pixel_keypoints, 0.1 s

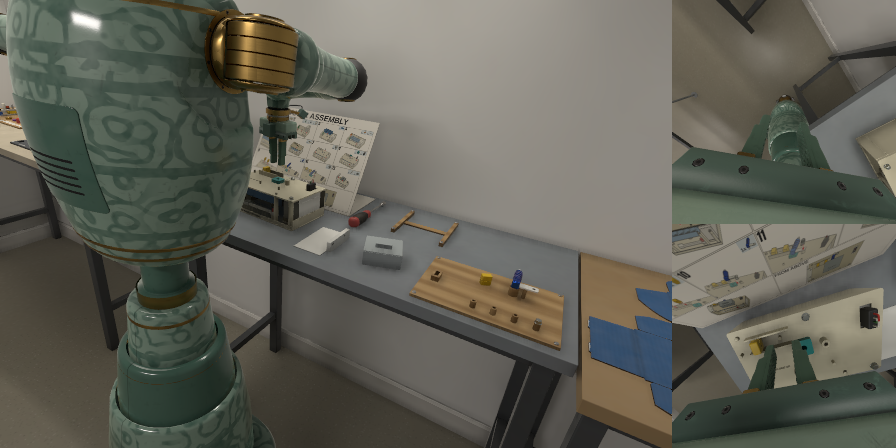R -176 -193 1171, -7 90 42, 78 31 -54, 23. L -569 -239 1156, -7 91 42, 99 1 14, 38. Base. Camera 1332, 7 -91 -42

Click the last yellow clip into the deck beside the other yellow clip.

R458346468452405469462411466 L304317500320380500299379500 B500500500
